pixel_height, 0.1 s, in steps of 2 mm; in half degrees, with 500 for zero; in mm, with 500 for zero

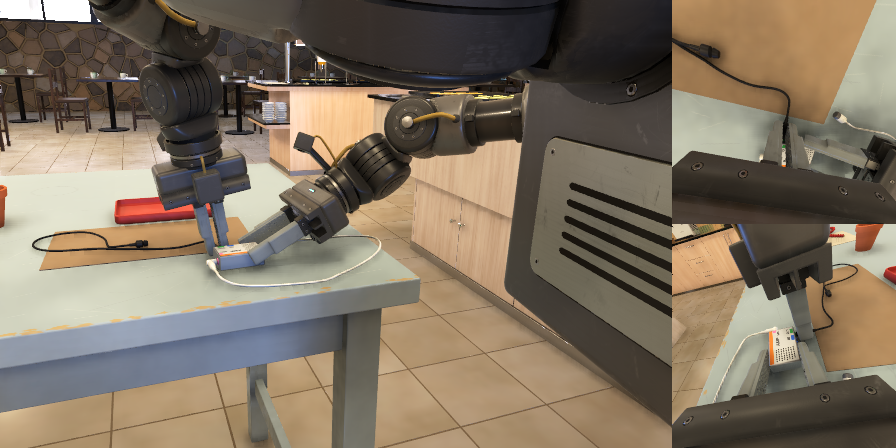R -105 240 654, -80 47 -37, -42 0 91, 39. L -157 240 667, 12 98 15, 89 -17 42, 7. Camera 1059, 1 30 95, 100 -2 0

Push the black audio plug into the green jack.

R253248408501501500515 L216243409500500500515
